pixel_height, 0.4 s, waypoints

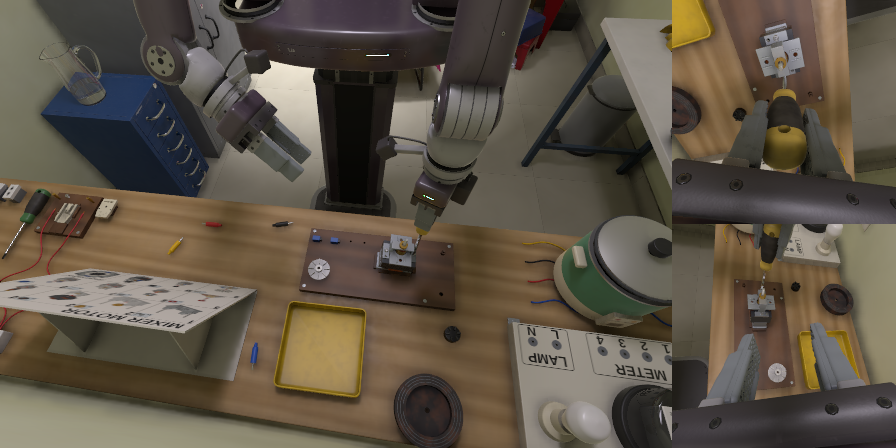R -79 414 355, 70 62 -35, -12 -38 -92, 50. L 141 496 302, 1 100 -2, 54 1 84, 33. Base. Camera 738, -3 87 50, 100 4 0

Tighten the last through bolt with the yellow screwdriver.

R296161324 L426213238501608499467 B500500500
